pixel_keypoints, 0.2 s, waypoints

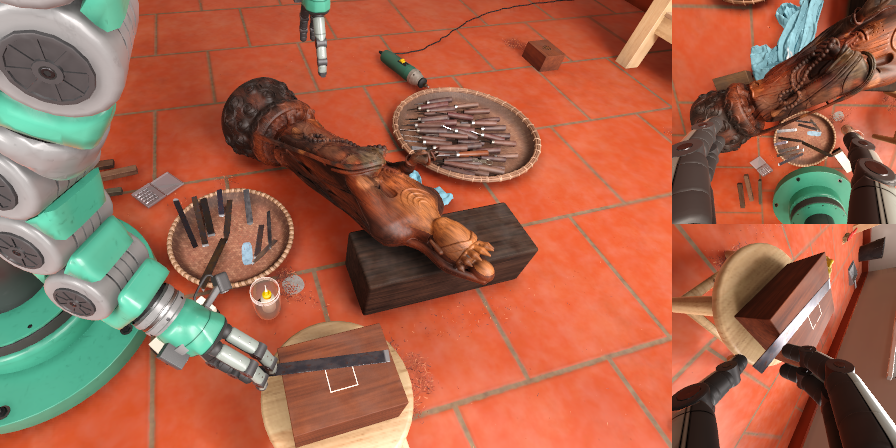R -101 204 528, 68 63 38, 65 -28 -70, 37, tips 0 -50 147, 12 6 146, -12 2 144. L -45 -372 837, -5 62 78, 23 77 -60, 126, tips 0 75 145, 12 -74 147, -12 -74 147. Camera 879, 5 -62 -78

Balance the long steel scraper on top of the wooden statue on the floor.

R354653502418722495436721509t500506499i500498497m500494496 L478152500
